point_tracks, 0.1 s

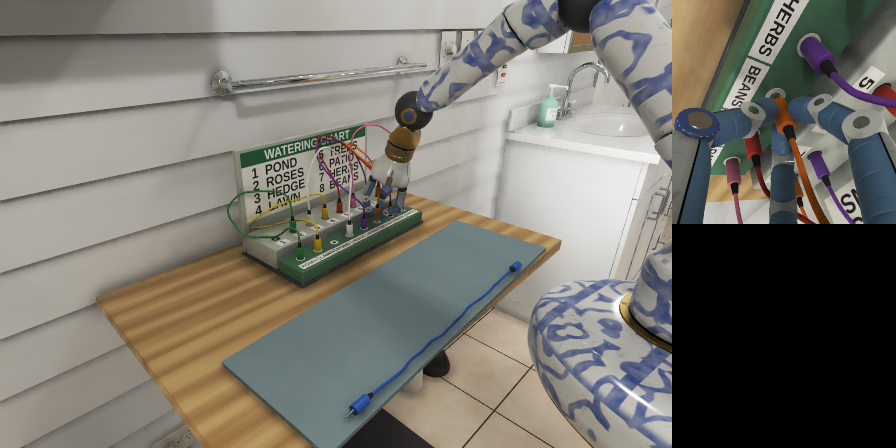R 97 -32 977, -21 75 63, -69 -57 44, 9, tips 0 -13 146, 11 6 146, -11 5 146. Base. Camera 446, -1 -91 -42
0: (392.6, 166.0, 0.901)
1: (381.7, 212.7, 0.970)
2: (372.4, 205.7, 0.983)
3: (0.000, -0.013, 0.146)
4: (0.011, 0.006, 0.146)
5: (-0.011, 0.005, 0.146)
base: (0.000, 0.000, 0.000)

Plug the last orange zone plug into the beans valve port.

0: (392.4, 168.3, 0.903)
1: (380.1, 213.6, 0.974)
2: (373.8, 208.8, 0.983)
3: (0.000, 0.002, 0.138)
4: (-0.010, -0.005, 0.132)
5: (0.010, -0.006, 0.132)
